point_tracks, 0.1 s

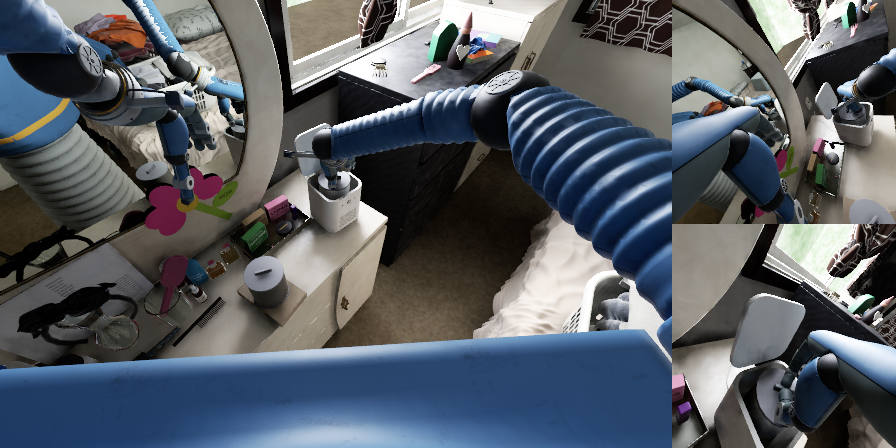R -2 -168 1031, 3 56 83, 25 -81 53, 0, tips 30 60 175, 34 88 178, 11 72 101, -19 68 90. L -320 -134 645, 0 63 78, 6 78 -63, 154, tips 26 17 196, 37 -167 198, 7 -168 200, -22 -169 194. Camera 1696, 0 -63 -78
0: (333.2, 152.4, 0.931)
1: (333.7, 179.3, 1.026)
2: (335.0, 175.4, 1.036)
3: (0.030, 0.060, 0.175)
4: (0.034, 0.088, 0.178)
5: (0.011, 0.072, 0.101)
6: (-0.019, 0.068, 0.090)
10: (172.5, 116.5, 0.552)
11: (185.6, 191.3, 0.591)
12: (204.6, 142.3, 0.700)
13: (0.026, 0.017, 0.196)
14: (0.037, -0.167, 0.198)
15: (0.007, -0.168, 0.200)
16: (-0.022, -0.169, 0.194)

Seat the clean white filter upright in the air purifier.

0: (333.3, 159.6, 0.953)
1: (333.6, 185.1, 1.048)
2: (334.9, 181.2, 1.059)
3: (0.031, 0.069, 0.172)
4: (0.035, 0.079, 0.174)
6: (-0.018, 0.067, 0.091)
